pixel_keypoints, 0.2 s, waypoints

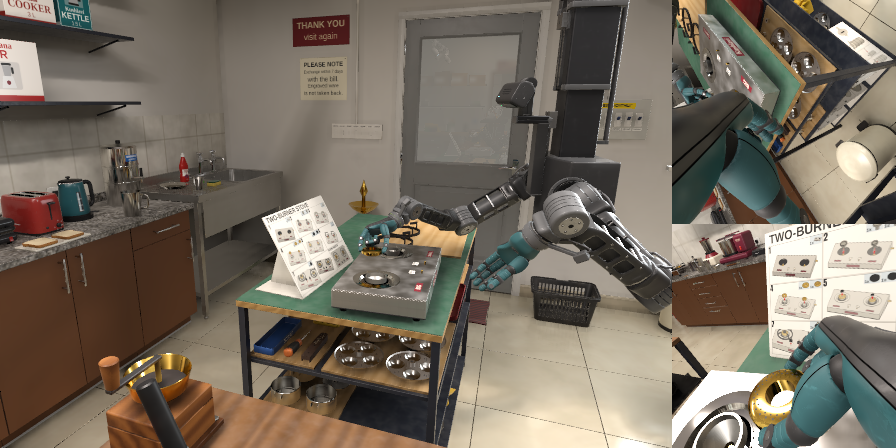R 125 86 1553, -20 82 -54, -96 -6 26, 44, tips 14 7 125, 14 88 126, 7 45 63, -10 43 55. L 333 135 1002, -75 66 1, -12 -13 -98, 96, tips 15 12 123, 21 -106 124, 4 -106 125, -13 -107 122. Base. Camera 1496, 0 -97 -26

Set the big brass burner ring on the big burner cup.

R540495498542539499528537497t503523498i503476498m500500500r500499501 L689536500654589501644589500 B500500500
